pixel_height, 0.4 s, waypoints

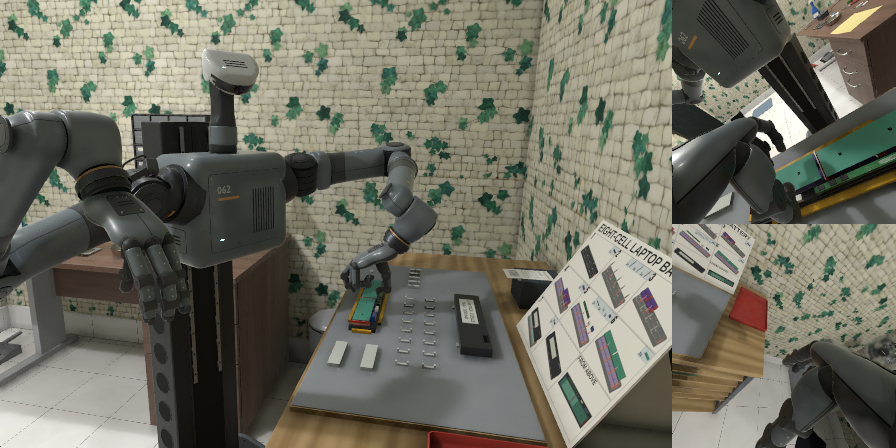R -239 224 557, 0 100 -1, 78 0 -62, 96, tips 17 -13 122, 29 106 123, 6 107 125, -18 107 121. L 78 400 1019, -3 100 -1, 100 3 -4, 27, tips 17 -17 108, 27 -76 110, 6 -44 75, -13 -40 67. Base. Camera 461, 0 22 98, 100 -2 0

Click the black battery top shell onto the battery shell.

Rt500500500i500500500m500500500r500500500 L365290069500500500499t500500501i500499501m500500501r500500500 B500500500
